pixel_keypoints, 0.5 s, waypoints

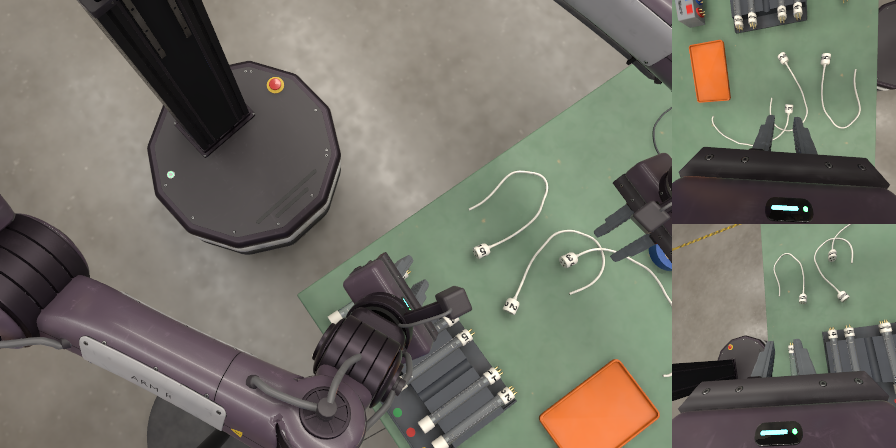R 96 67 653, 37 -29 89, 54 84 5, 26. L 361 22 664, -16 43 89, -42 -84 34, 26. Camera 785, 0 -17 -99

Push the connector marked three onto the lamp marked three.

R541637632557561612574601612 L802480629
